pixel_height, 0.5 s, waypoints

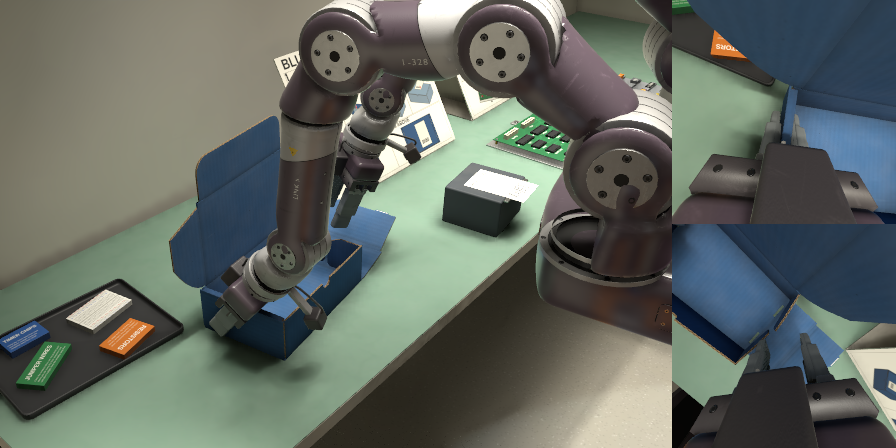R -1 602 1023, -33 94 5, -39 -19 90, 45. L -160 674 824, -52 80 30, 51 0 86, 13. Base. Camera 701, 0 52 85, 100 0 0

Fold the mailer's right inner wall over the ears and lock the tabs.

R346191098481560536500 L224325018501500501491 B500500500
